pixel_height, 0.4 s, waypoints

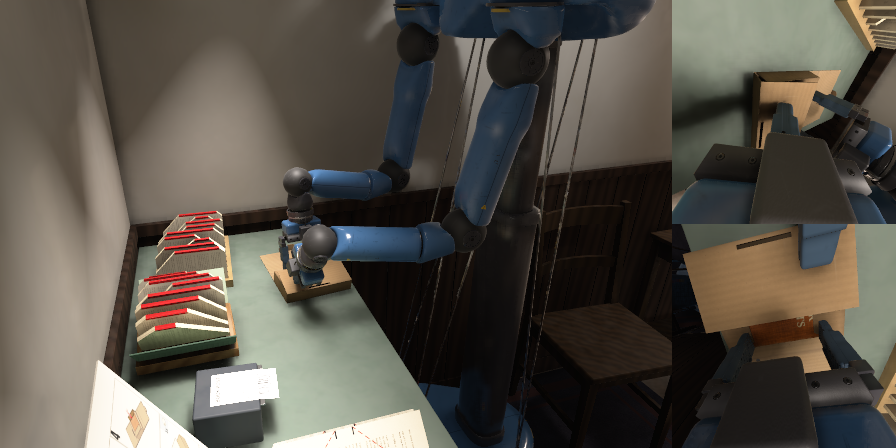R -92 638 1172, 5 99 -13, -92 0 -38, 94. L -98 626 1072, -26 74 62, -28 -67 69, 0. Base. Camera 680, 0 41 91, 100 1 0

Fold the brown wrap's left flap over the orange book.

R304265034500500499499 L299282040507500502501 B500500500
